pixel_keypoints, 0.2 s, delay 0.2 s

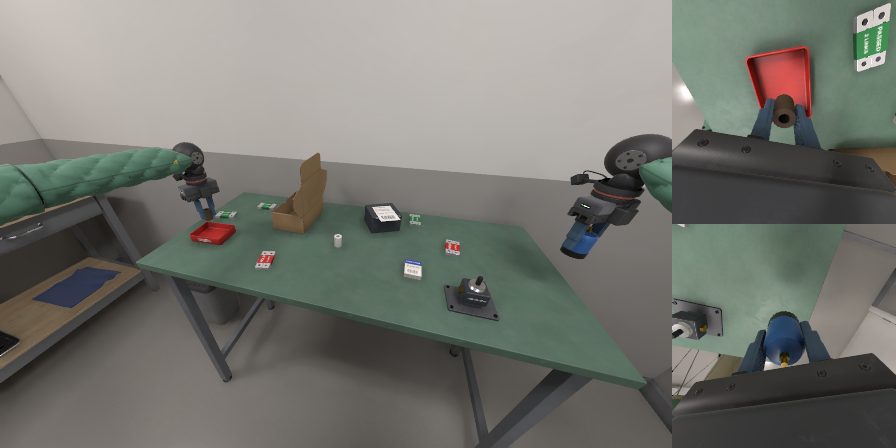R 599 46 553, 0 85 53, 98 -10 16, 45. L -473 -38 826, 0 85 52, 57 -43 70, 27. Base. Head -9 31. Camera 1403, 0 -85 -53

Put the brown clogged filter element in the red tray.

R772460498731528500749524497 L362443510376487499371490522 B500500500 E500500
